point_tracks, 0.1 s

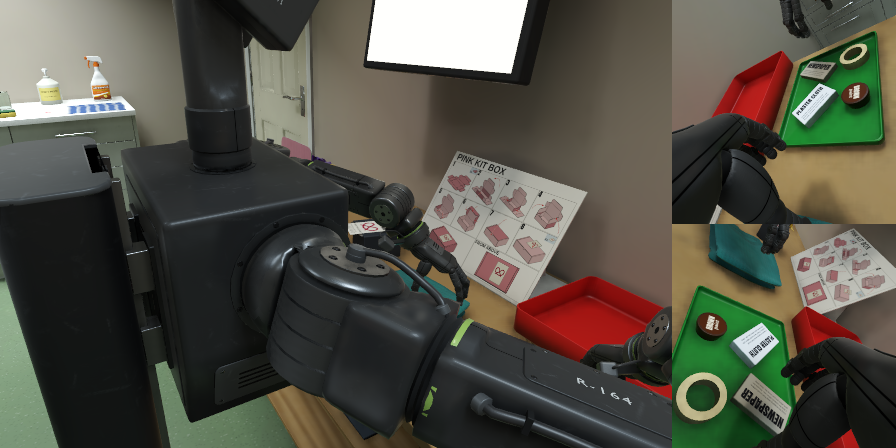R 384 254 691, -1 91 42, 3 -42 91, 69, tips 13 -1 105, 17 80 106, 4 80 105, -11 80 103, -23 81 89. L 199 141 928, 3 92 38, -94 -10 31, 75, tips 13 5 104, 18 -83 105, 4 -83 105, -11 -83 102, -24 -83 88. Base. Camera 1379, 0 -92 -40
0: (618.9, 329.8, 0.640)
1: (613.1, 420.6, 0.651)
2: (584.0, 374.8, 0.731)
3: (0.013, -0.001, 0.105)
4: (0.017, 0.080, 0.106)
5: (0.004, 0.080, 0.105)
6: (-0.011, 0.080, 0.103)
7: (-0.023, 0.081, 0.089)
10: (439.8, 239.3, 0.882)
11: (412.1, 291.3, 0.942)
12: (461.1, 298.6, 0.913)
13: (0.013, 0.005, 0.104)
14: (0.018, -0.083, 0.105)
15: (0.004, -0.083, 0.105)
16: (-0.011, -0.083, 0.102)
17: (-0.024, -0.083, 0.088)
base: (0.000, 0.000, 0.000)

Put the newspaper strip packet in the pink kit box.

0: (611.4, 318.9, 0.690)
1: (607.6, 404.5, 0.697)
2: (581.4, 364.0, 0.779)
3: (0.013, -0.002, 0.105)
4: (0.017, 0.080, 0.105)
7: (-0.023, 0.082, 0.090)
10: (472.4, 250.8, 0.841)
11: (440.4, 305.0, 0.899)
12: (492.7, 311.1, 0.877)
